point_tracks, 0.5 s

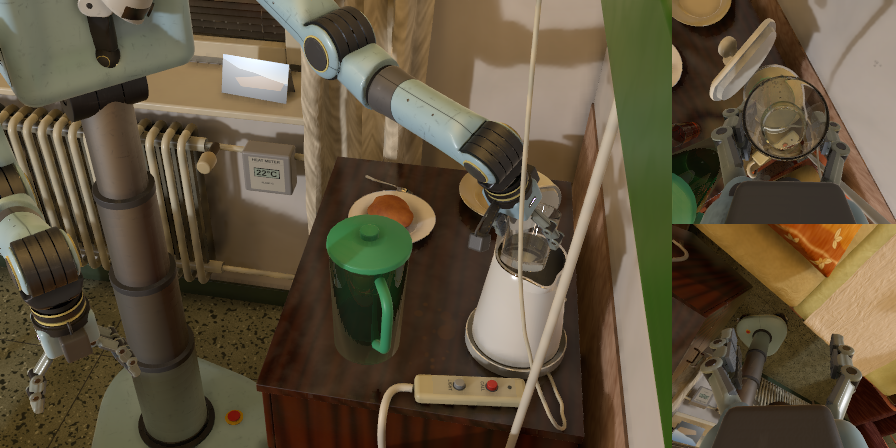R -338 221 1048, 1 77 64, -83 36 -42, 104. L 308 16 1223, 42 49 76, 71 35 -61, 76. Camera 1075, -1 -77 -64
0: (64.8, 325.1, 0.971)
1: (128.5, 366.3, 1.074)
2: (39.5, 407.0, 1.021)
10: (511.4, 193.5, 1.132)
11: (557.0, 244.1, 1.194)
12: (504.4, 222.1, 1.253)

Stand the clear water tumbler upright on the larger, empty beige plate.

0: (64.5, 325.1, 0.971)
1: (128.3, 366.3, 1.074)
2: (39.3, 407.0, 1.021)
10: (511.3, 193.1, 1.131)
11: (552.9, 242.1, 1.197)
12: (508.1, 223.4, 1.248)
